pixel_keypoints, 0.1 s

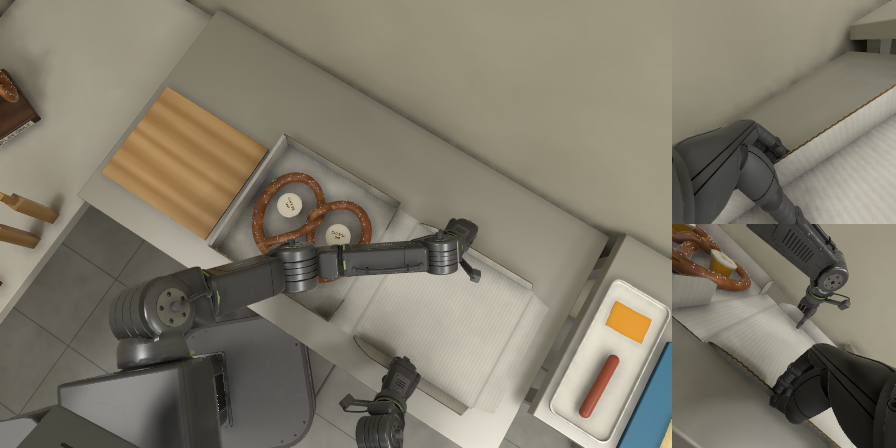R 129 313 1076, 5 10 99, 52 -85 6, 0, tips 13 28 103, 17 38 103, 4 40 104, -10 39 101, -24 41 92. L 302 47 1154, 18 34 92, -54 82 -20, 42, tips 6 15 101, 19 -40 103, 4 -38 103, -9 -37 98, -20 -41 89. Base. Camera 1153, 0 -20 -98

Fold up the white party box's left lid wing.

R566715503557711502561698503t505538476i498482488m500493496r501492495 L630504508619545506631516506t500500500m500500500r501500500l500500501 B500500500
